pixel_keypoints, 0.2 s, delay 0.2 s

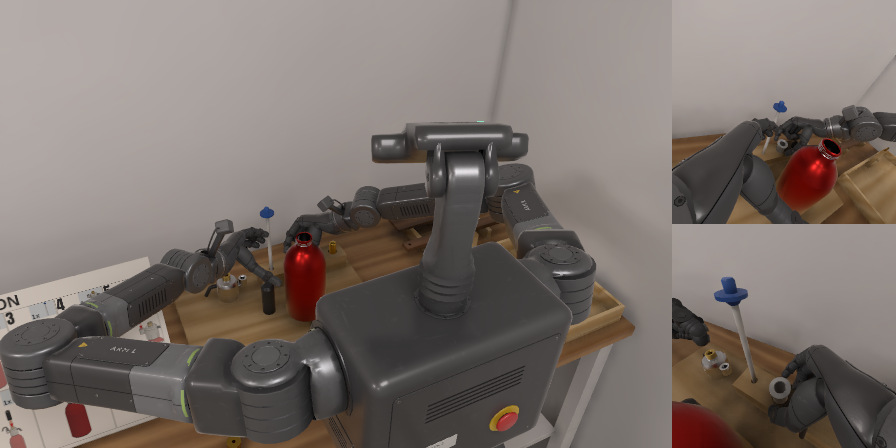R -97 72 1428, -49 84 23, -58 -51 64, 28, tips 15 17 124, 15 76 126, 6 44 74, -10 40 66, -21 39 60. L -131 71 1261, 79 31 52, 27 59 -76, 96, tips 15 26 115, 21 -120 115, 4 -120 117, -13 -121 113, -28 -117 92. Base. Camera 1002, 1 -79 -61

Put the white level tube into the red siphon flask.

R482480500462551502453538498t500505500i500494500m500500501r500500500l499500499 L384524500t500500499i500500500m500500501r500500500l500500500 B500500500
